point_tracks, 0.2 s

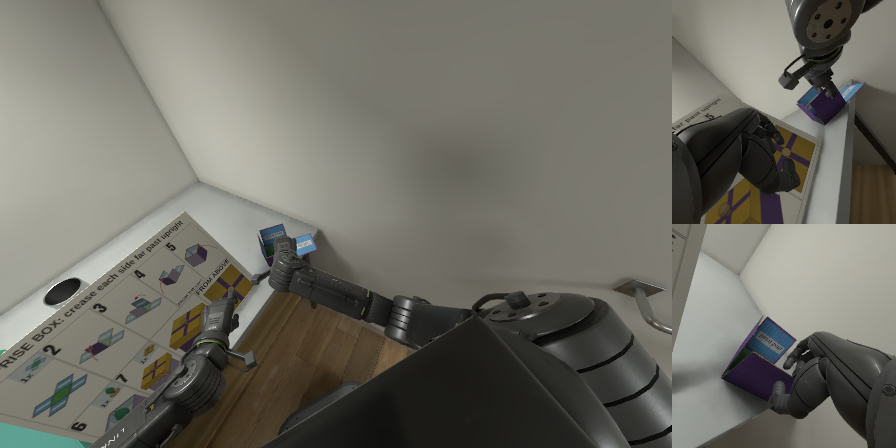R -168 94 713, -10 38 92, -22 -91 35, 10, tips 14 23 91, 14 55 92, 6 36 60, -8 34 51, -18 33 47. L -252 215 567, -9 24 97, 17 96 -22, 12, tips 14 -22 91, 14 -57 92, 5 -36 62, -8 -34 55, -18 -33 50. Base. Head -26 49. Camera 666, 0 -66 -75
0: (277.3, 240.9, 0.603)
1: (283.0, 257.2, 0.708)
2: (281.6, 248.1, 0.718)
3: (0.014, 0.023, 0.091)
4: (0.014, 0.055, 0.092)
5: (0.006, 0.036, 0.060)
6: (-0.008, 0.034, 0.051)
7: (-0.018, 0.033, 0.047)
10: (215.2, 315.5, 0.451)
11: (235.9, 314.5, 0.563)
12: (235.1, 301.2, 0.570)
13: (0.014, -0.022, 0.091)
14: (0.014, -0.057, 0.092)
15: (0.005, -0.036, 0.062)
16: (-0.008, -0.034, 0.055)
17: (-0.018, -0.033, 0.050)
base: (0.000, 0.000, 0.000)
head: (-0.451, 0.849)

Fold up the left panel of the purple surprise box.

0: (276.7, 239.2, 0.596)
1: (282.5, 255.9, 0.701)
2: (281.2, 246.7, 0.712)
3: (0.015, 0.022, 0.091)
4: (0.015, 0.056, 0.091)
5: (0.005, 0.037, 0.062)
6: (-0.008, 0.034, 0.053)
7: (-0.018, 0.033, 0.049)
10: (215.2, 315.5, 0.451)
11: (235.9, 314.6, 0.563)
12: (235.1, 301.1, 0.570)
17: (-0.018, -0.033, 0.049)
head: (-0.449, 0.848)
